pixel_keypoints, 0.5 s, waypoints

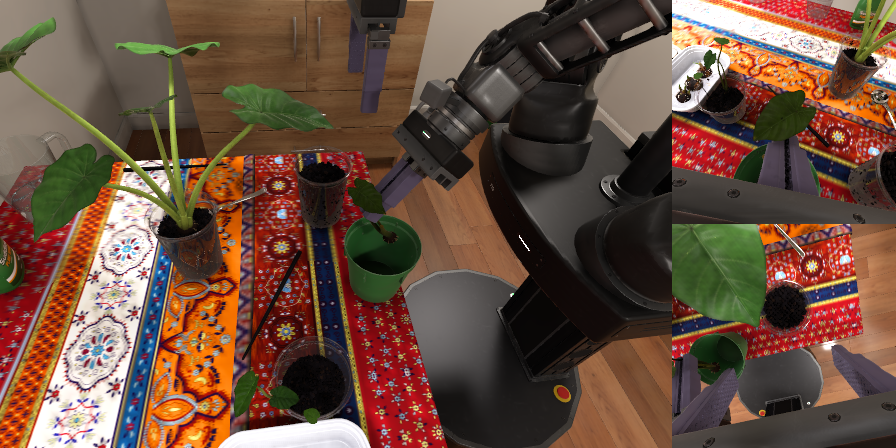R 41 -220 584, -5 65 76, -13 -75 64, 110. L 53 -21 552, -63 69 36, -33 -66 67, 3. Camera 1360, 5 -65 -76

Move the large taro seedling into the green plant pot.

R534162500533323500518259500 L583451629530524616535534624
